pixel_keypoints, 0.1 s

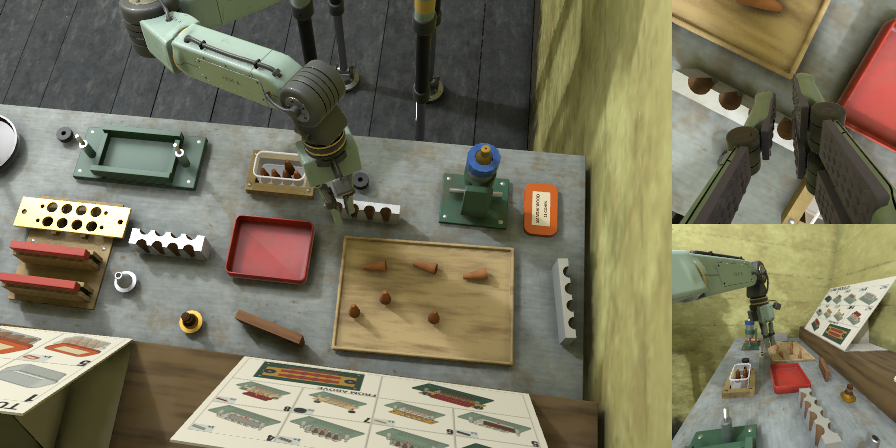R 9 -29 1141, 17 60 78, -94 34 -6, 11. Camera 1130, -8 -39 -92

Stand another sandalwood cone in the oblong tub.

R517432482535501483518510483
